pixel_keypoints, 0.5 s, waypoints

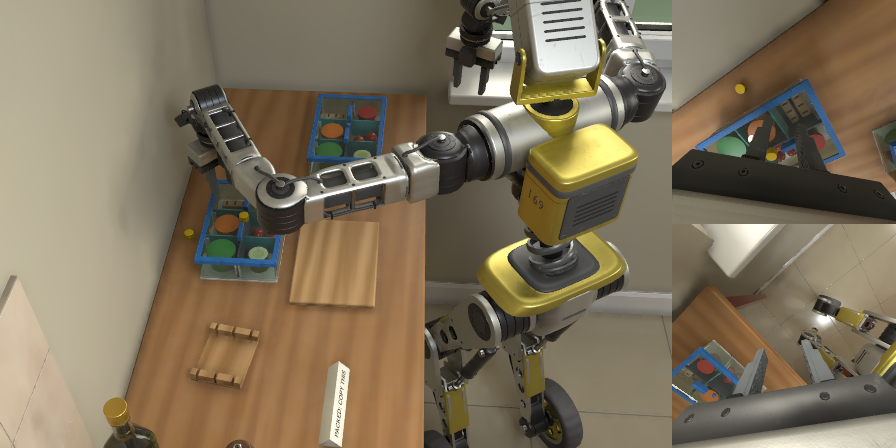R 297 -309 1867, 2 69 72, 86 35 -36, 48. L -236 -85 1749, 2 69 72, 75 -48 44, 32. Base. Camera 1305, -2 -69 -72

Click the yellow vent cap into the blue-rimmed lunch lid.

R637223500 L342415489359469491342491487
